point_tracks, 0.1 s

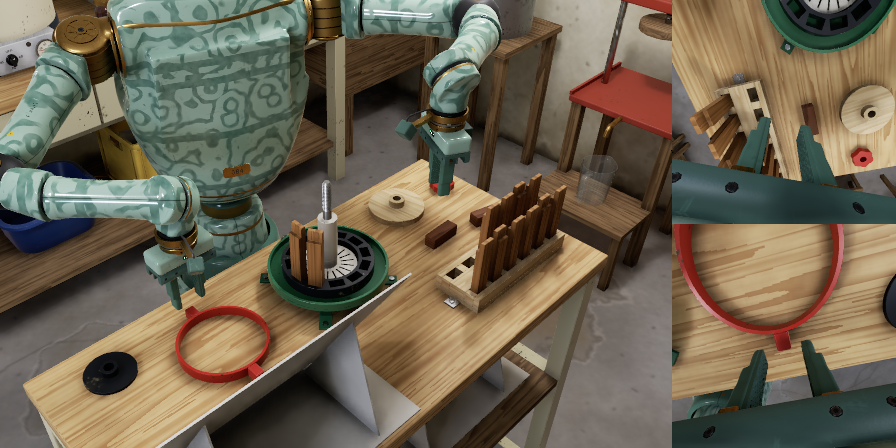R -262 127 1244, 1 79 61, -73 42 -54, 38. L 185 -74 1258, -1 79 61, -29 -59 76, 30. Base. Camera 921, -1 -79 -61
0: (177.4, 242.0, 1.170)
1: (200.8, 286.8, 1.259)
2: (173.3, 302.3, 1.228)
10: (445.0, 123.1, 1.185)
11: (432.8, 174.5, 1.277)
12: (444.0, 189.5, 1.239)
base: (0.000, 0.000, 0.000)

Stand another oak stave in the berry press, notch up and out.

0: (177.4, 242.1, 1.170)
1: (200.7, 286.9, 1.259)
2: (173.3, 302.4, 1.228)
10: (475.2, 118.4, 1.206)
11: (459.8, 169.3, 1.298)
12: (475.0, 183.3, 1.262)
